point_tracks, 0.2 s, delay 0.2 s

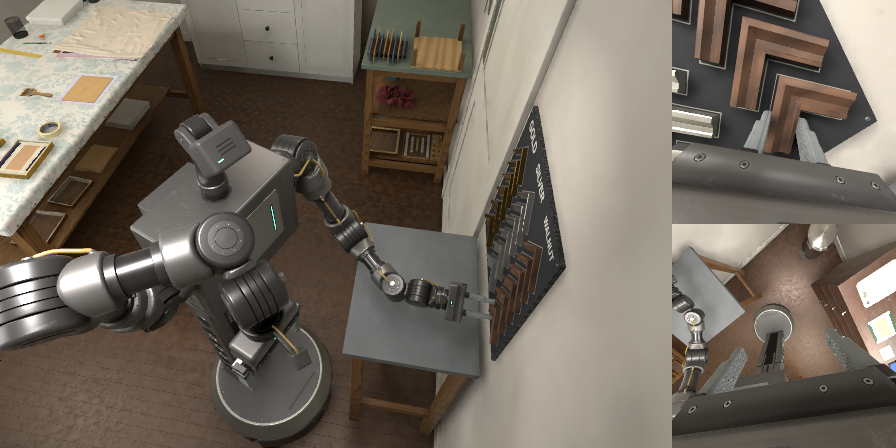R -107 222 744, 1 62 79, -54 67 -52, 110. L 446 247 1259, 92 16 -37, -12 98 13, 36. Base. Camera 2198, -1 -62 -79
0: (262.4, 321.9, 0.649)
1: (294.5, 322.7, 0.777)
2: (248.1, 385.0, 0.710)
10: (447.0, 298.9, 1.302)
11: (487.2, 317.3, 1.262)
12: (490.3, 299.0, 1.255)
base: (0.000, 0.000, 0.000)

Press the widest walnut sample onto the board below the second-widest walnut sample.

0: (262.5, 321.8, 0.650)
1: (294.6, 322.6, 0.778)
2: (248.2, 384.9, 0.711)
10: (448.2, 298.8, 1.302)
11: (488.5, 317.1, 1.261)
12: (491.6, 299.1, 1.254)
